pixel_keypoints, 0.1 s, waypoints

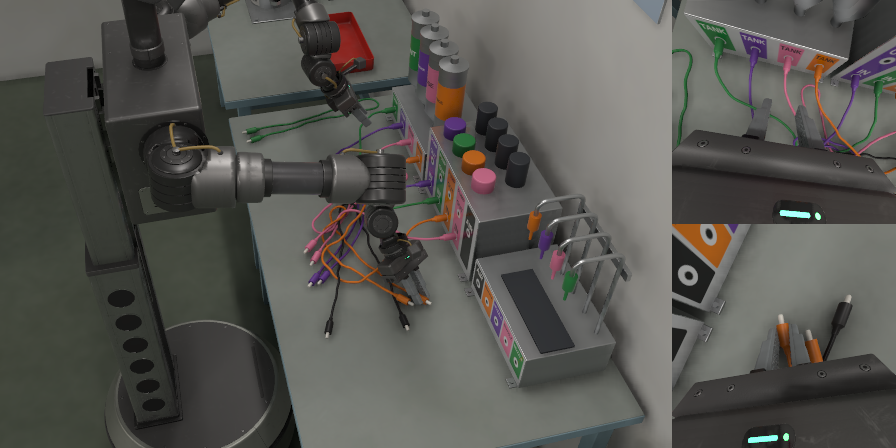R 196 167 1823, 46 85 27, -67 53 -52, 15. L 74 -282 2076, 56 49 67, 23 68 -69, 34. Base. Camera 1420, -1 -71 -70

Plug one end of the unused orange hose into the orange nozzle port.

R561541500586602498580609502 L501297500 B500500500
